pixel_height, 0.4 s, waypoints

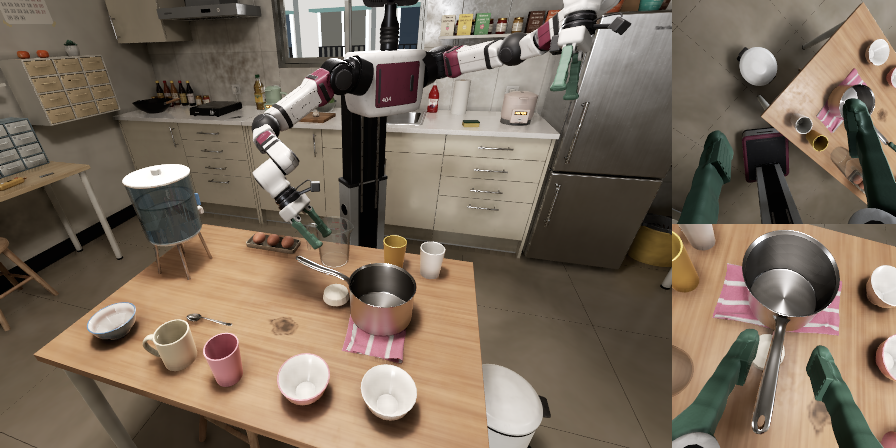R -57 465 742, 61 76 -24, -37 0 -93, 46. L 529 124 810, -10 94 -31, -72 -29 -63, 100. Camera 687, -2 50 87, 100 3 0

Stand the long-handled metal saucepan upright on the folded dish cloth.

done
